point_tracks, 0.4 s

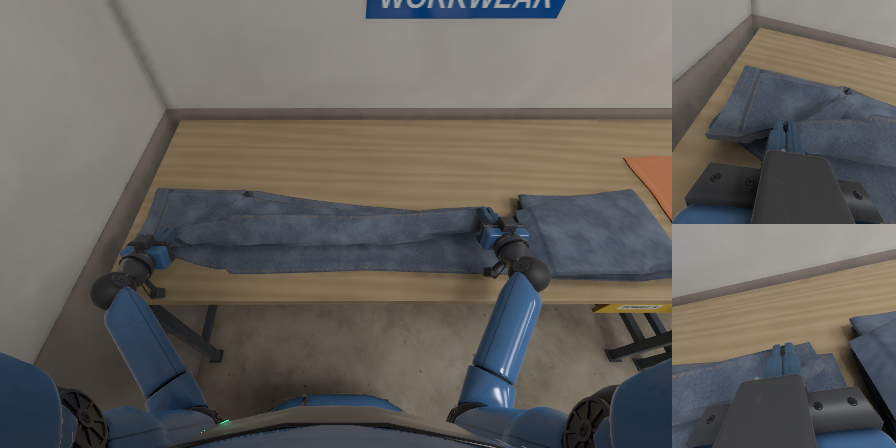R 395 -27 813, 0 -58 81, 100 0 0, 5. L -437 27 806, 0 -47 88, 100 0 -1, 5. Base. Head 0 55. Camera 1535, 0 -57 -82
0: (505.5, 241.6, 0.715)
1: (480.3, 212.7, 0.813)
2: (489.8, 212.8, 0.813)
10: (142.0, 259.8, 0.700)
11: (172.3, 233.3, 0.806)
12: (162.9, 233.3, 0.806)
base: (0.000, 0.000, 0.000)
head: (0.000, 0.958)

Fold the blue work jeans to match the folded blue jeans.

0: (510.2, 253.5, 0.697)
1: (487.0, 219.2, 0.788)
2: (494.9, 219.3, 0.788)
10: (139.6, 261.2, 0.693)
11: (166.6, 227.8, 0.788)
12: (158.7, 227.8, 0.788)
head: (0.002, 0.959)
